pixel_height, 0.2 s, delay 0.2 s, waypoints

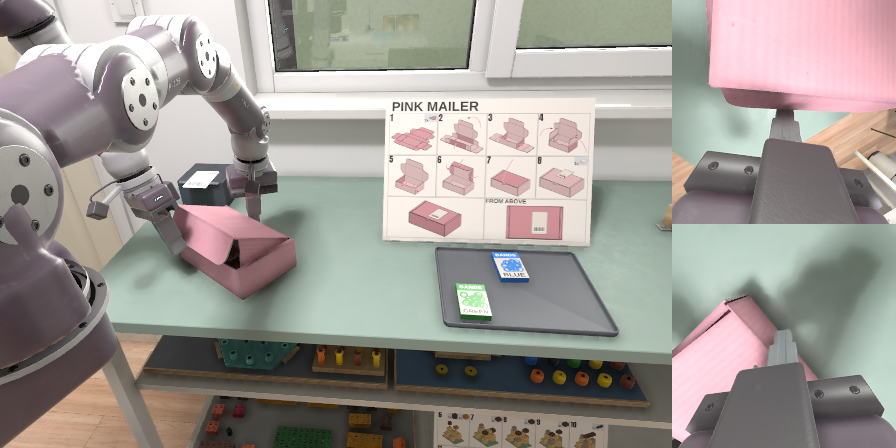R -195 470 802, -11 99 10, 93 7 36, 0. L -316 447 669, 29 96 -6, 70 -25 -66, 0. Base. Camera 524, -2 52 85, 100 4 0

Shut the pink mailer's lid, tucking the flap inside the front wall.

R252219050499500500500 L182235089500500500500 B500500500
